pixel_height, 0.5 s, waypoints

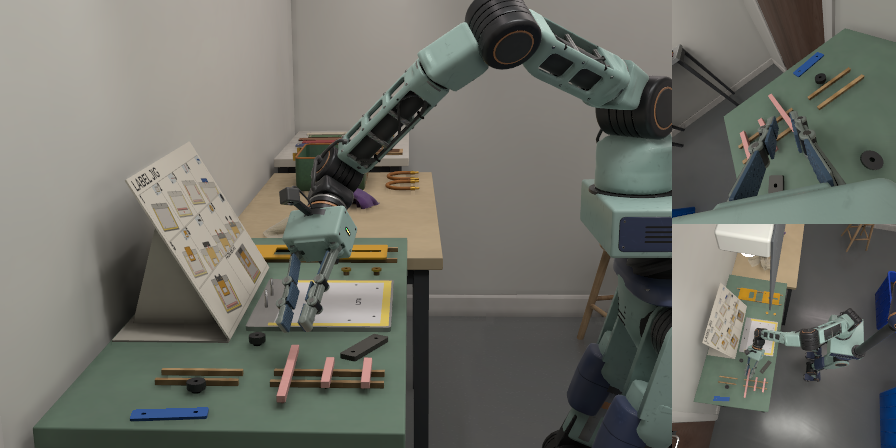R -66 433 1269, -23 62 -75, -90 16 40, 24. Base. Camera 514, 0 23 97, 100 2 0

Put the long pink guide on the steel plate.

R294317079506461518512 B500500500
